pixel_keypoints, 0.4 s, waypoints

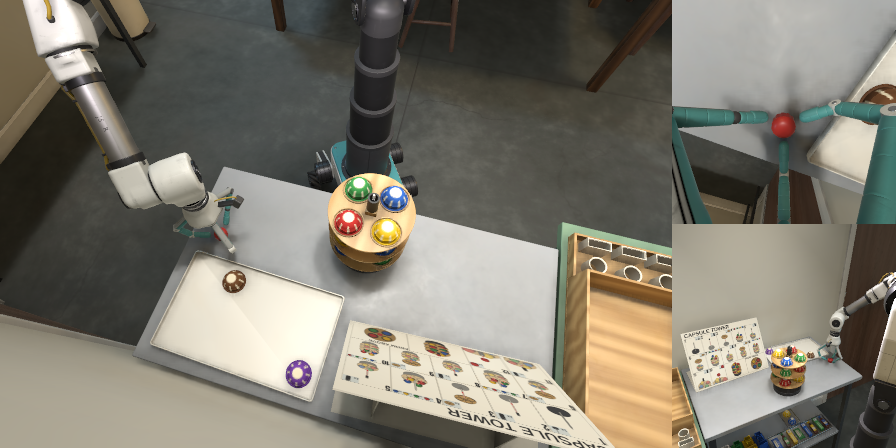R -289 34 965, 2 41 91, -36 85 -38, 46, tips 0 -29 167, 26 14 167, -26 15 168. Base. Camera 879, -1 -41 -91

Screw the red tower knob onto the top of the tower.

R373490508393506506382535509t500501500i499499500m501499500
